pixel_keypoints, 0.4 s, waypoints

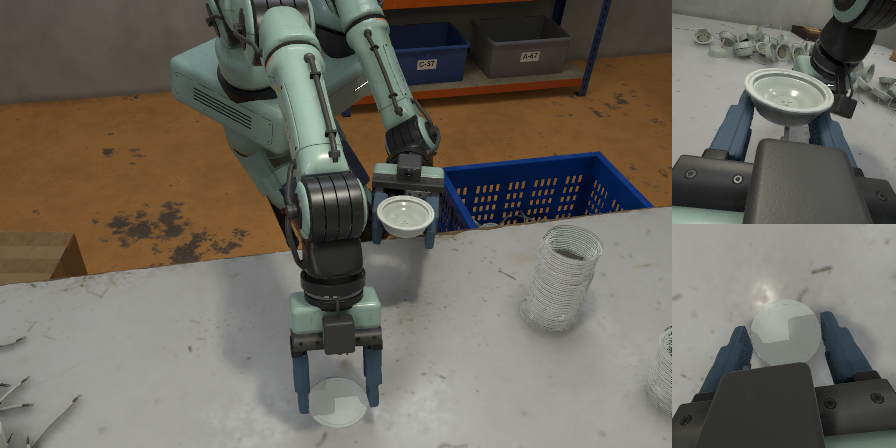R 2 195 711, 4 95 32, -99 7 -10, 68. L 84 10 777, -14 60 -79, -99 -9 10, 54. Camera 630, 1 -79 -62

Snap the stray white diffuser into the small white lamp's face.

R540381438578541441506549441 L571433500541507499592514501
